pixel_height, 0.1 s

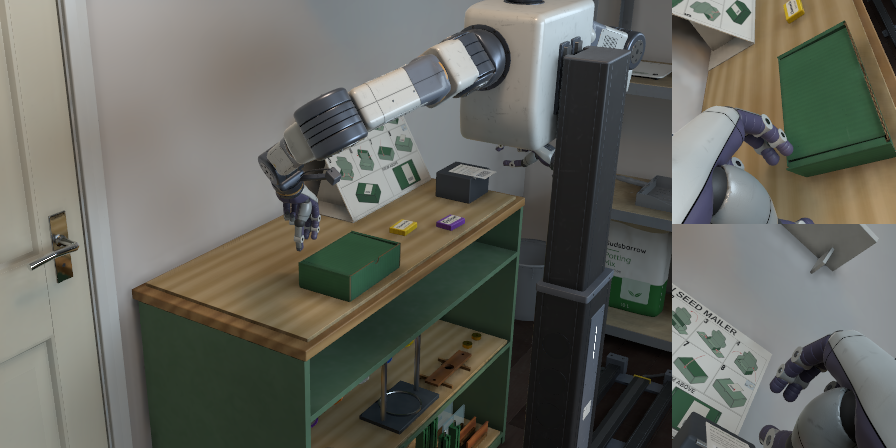R 457 747 2342, -73 44 51, -37 -90 25, 28, tips 15 25 124, 23 68 126, 7 68 126, -10 40 66, -21 39 60. L -68 749 1766, -1 100 -6, -27 -6 -96, 57, tips 15 -11 124, 24 -83 125, 6 -83 125, -10 -40 66, -22 -39 59. Base. Camera 903, 0 38 93, 100 0 0

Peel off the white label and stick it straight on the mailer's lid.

R503153158500500500501t500500500i500500500m500500500l500500500 L303239153500500500499t500501500i500500500m500499500r500500500l501499500 B500481500
